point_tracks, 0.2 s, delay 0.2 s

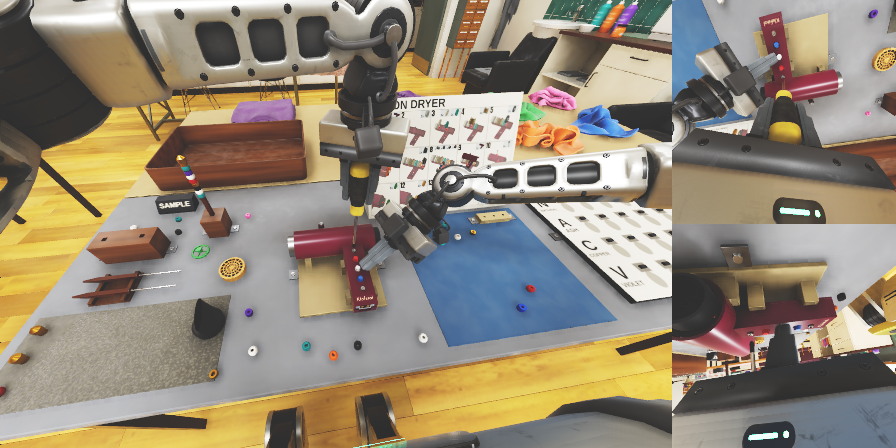R 63 79 448, -65 68 34, 38 68 -63, 0. L 37 -51 373, 0 68 73, -96 -22 20, 29. Base. Head -8 47. Camera 455, 0 -68 -73
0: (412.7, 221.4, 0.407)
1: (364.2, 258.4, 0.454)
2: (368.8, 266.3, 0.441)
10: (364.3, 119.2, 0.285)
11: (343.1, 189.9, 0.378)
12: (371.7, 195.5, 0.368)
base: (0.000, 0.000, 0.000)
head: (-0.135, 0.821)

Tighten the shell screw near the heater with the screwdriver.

0: (411.7, 222.7, 0.409)
1: (363.5, 259.5, 0.455)
2: (368.1, 267.4, 0.443)
10: (362.8, 118.4, 0.284)
11: (344.4, 194.1, 0.368)
12: (367.3, 190.7, 0.375)
